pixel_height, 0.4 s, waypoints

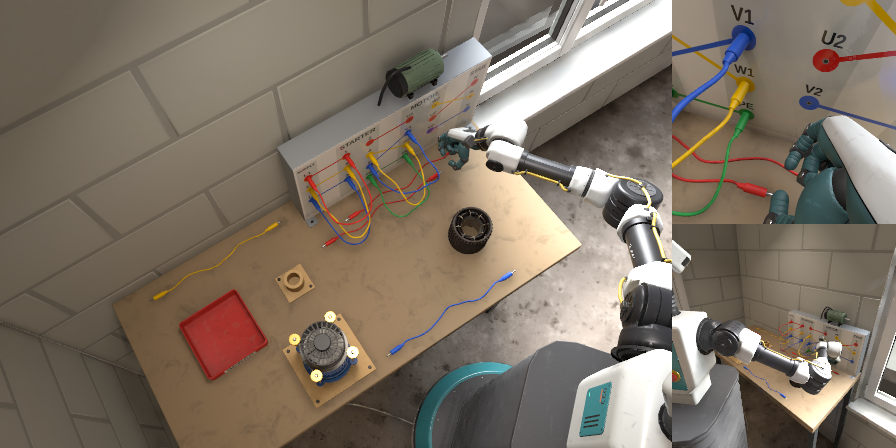R 240 1344 751, -32 90 -28, -46 11 88, 12, tips 18 28 106, 17 66 108, 6 43 74, -10 40 66, -21 39 60. Base. Camera 1418, -4 92 39, 100 5 0

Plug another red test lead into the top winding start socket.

R441169023511489506501t500500500i500500500m500500500r500500500l500500500 B500500500
